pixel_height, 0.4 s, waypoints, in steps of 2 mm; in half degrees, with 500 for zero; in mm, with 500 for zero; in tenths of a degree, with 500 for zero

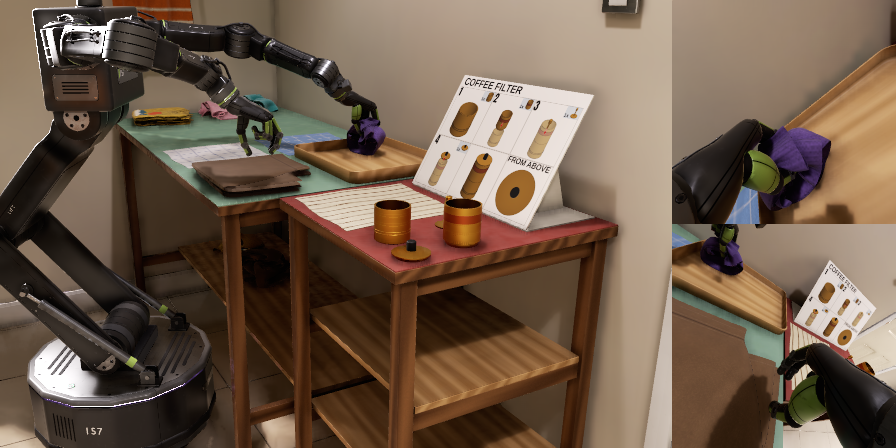R -187 358 1661, 8 100 2, 98 -8 16, 39, tips 15 20 125, 24 74 126, 6 74 125, -10 41 66, -21 39 59. L 87 400 2057, 10 99 5, -91 11 -41, 10, tips 20 -36 123, 23 -63 125, 7 -61 125, -10 -43 56, -22 -41 51. Base. Camera 1243, 0 31 95, 100 1 0

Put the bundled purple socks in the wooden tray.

R259148442500500500501t500500500i500500500m500500500r500500500l500500500 L372142407500500499490t498479492i499513496m499511495r500500500l501501501 B500500500
